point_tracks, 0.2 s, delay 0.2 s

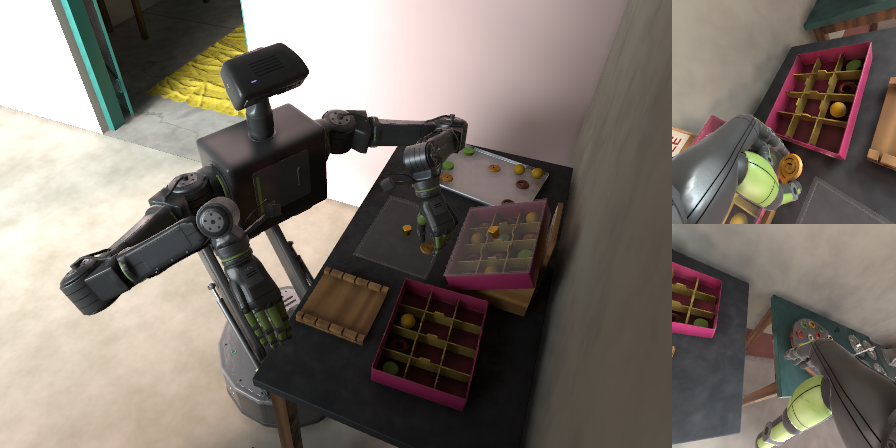R -131 178 998, 2 72 69, 61 54 -58, 96, tips 15 -12 123, 21 106 124, 4 106 125, -13 107 122, -28 104 102. L 229 54 1263, -2 70 71, -47 -64 61, 23, tips 14 -19 124, 15 -70 126, 7 -44 68, -10 -42 60, -22 -40 55. Base. Camera 1053, -2 -72 -69
0: (260.5, 274.5, 0.915)
1: (252.2, 296.2, 1.031)
2: (284.3, 334.5, 0.964)
3: (0.015, -0.012, 0.123)
4: (0.021, 0.106, 0.124)
5: (0.004, 0.106, 0.125)
6: (-0.013, 0.107, 0.122)
7: (-0.028, 0.104, 0.102)
10: (435.7, 210.0, 1.177)
11: (422.9, 239.2, 1.276)
12: (433.0, 250.7, 1.250)
13: (0.014, -0.019, 0.124)
14: (0.015, -0.070, 0.126)
15: (0.007, -0.044, 0.068)
16: (-0.010, -0.042, 0.060)
17: (-0.022, -0.040, 0.055)
base: (0.000, 0.000, 0.000)

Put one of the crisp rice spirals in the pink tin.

0: (260.3, 274.9, 0.915)
1: (252.0, 296.5, 1.031)
2: (284.1, 334.9, 0.964)
10: (425.5, 244.8, 1.151)
11: (415.7, 273.6, 1.246)
12: (421.6, 282.1, 1.228)
13: (0.014, -0.025, 0.124)
14: (0.016, -0.063, 0.125)
17: (-0.021, -0.040, 0.055)
